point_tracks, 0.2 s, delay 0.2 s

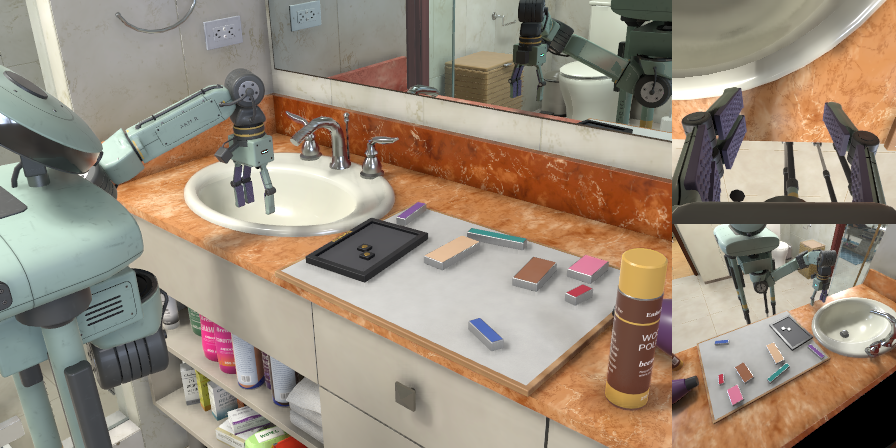R -168 -47 1536, 6 91 41, 72 25 -65, 71. Base. Camera 673, -6 -91 -42
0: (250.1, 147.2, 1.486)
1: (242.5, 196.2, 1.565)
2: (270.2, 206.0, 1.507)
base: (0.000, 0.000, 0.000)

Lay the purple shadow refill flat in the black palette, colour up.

0: (290.3, 135.1, 1.516)
1: (286.0, 185.8, 1.582)
2: (304.2, 190.5, 1.551)
